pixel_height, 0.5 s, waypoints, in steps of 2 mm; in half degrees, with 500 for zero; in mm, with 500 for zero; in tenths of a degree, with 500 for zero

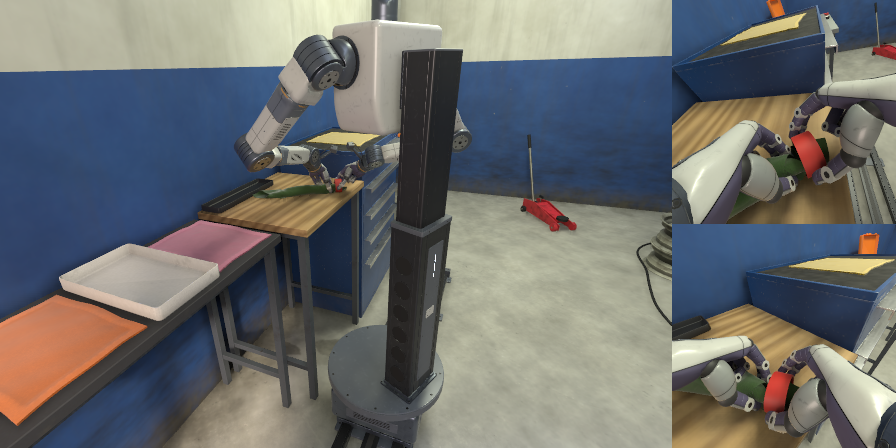R 0 469 1459, -63 77 -5, -9 0 100, 52, tips 15 12 125, 24 79 125, 7 80 125, -10 43 56, -22 42 51. L -39 484 1453, 37 93 3, 8 0 -100, 16, tips 15 -28 125, 24 -57 125, 6 -62 125, -9 -40 65, -21 -39 59. Base. Camera 1343, -1 41 91, 100 3 0

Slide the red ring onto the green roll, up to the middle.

R338183437500500500485t501521497i499488498m500489498r500500500l500500501 L329188429500500500496t500497499i500500500m500501500r500500500l500500500 B500500499
